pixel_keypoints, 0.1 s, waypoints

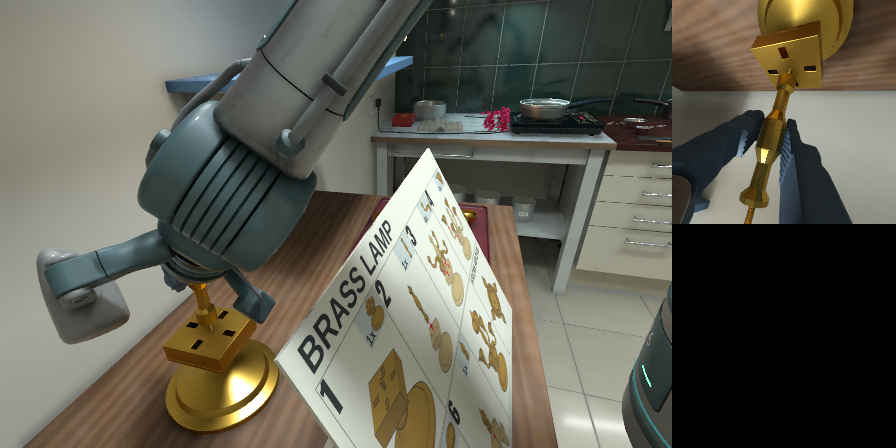R -178 59 414, -48 32 82, -75 33 -57, 26. Base. Camera 412, -5 -89 -45

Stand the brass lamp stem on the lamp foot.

R363543507355577489338589524 B500501500
